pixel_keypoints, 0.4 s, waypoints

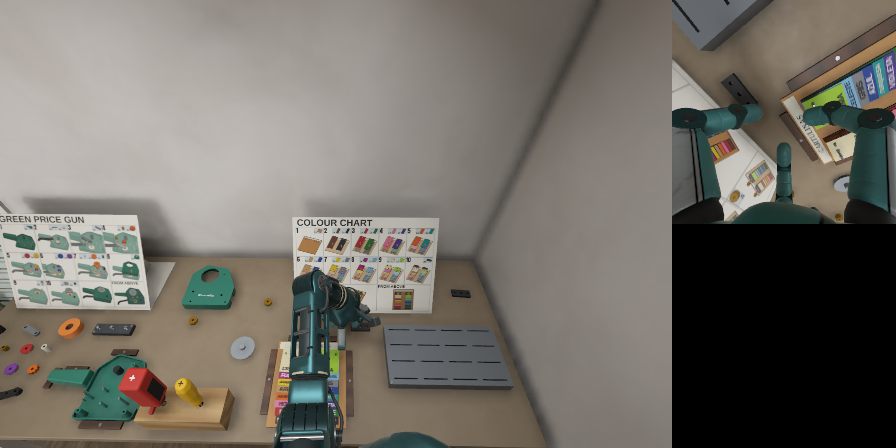R 19 291 820, 4 77 64, -89 32 -33, 50, tips 0 -36 142, 28 16 137, -28 16 137. Base. Head -55 43. Camera 841, 0 -73 -68

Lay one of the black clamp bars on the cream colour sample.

R522607554530636552511651555t500507495i495498497m504498498 B500500500 E501500
